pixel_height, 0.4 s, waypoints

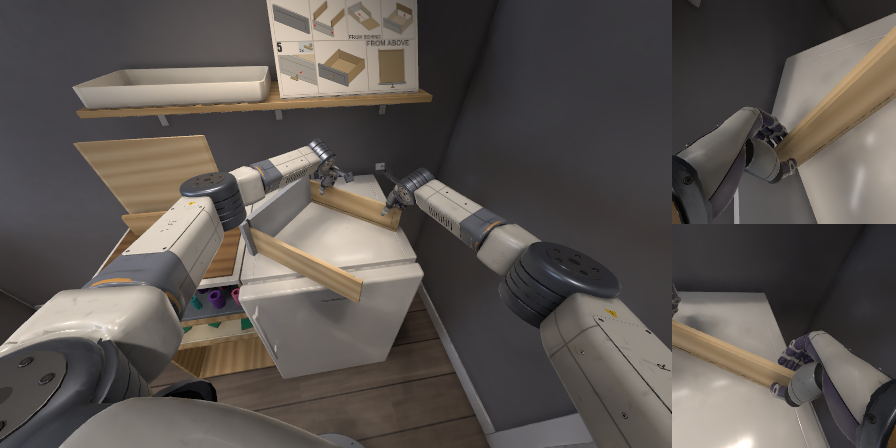R 172 494 608, -33 93 17, 48 1 88, 30, tips 15 24 125, 21 69 125, 4 69 125, -12 69 122, -27 71 109. L -39 494 726, -29 95 14, -48 -1 -88, 29, tips 15 -24 124, 21 -69 126, 4 -69 126, -13 -69 121, -27 -72 109. Base. Head 22 43. Camera 576, 0 68 73, 100 0 0

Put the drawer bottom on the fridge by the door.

R391195171499498501500t499500500i500500500m500500500r500500500l500501500 L322174171499499500501t500500500i500500500m499500500r500500500l500500500 B500500500
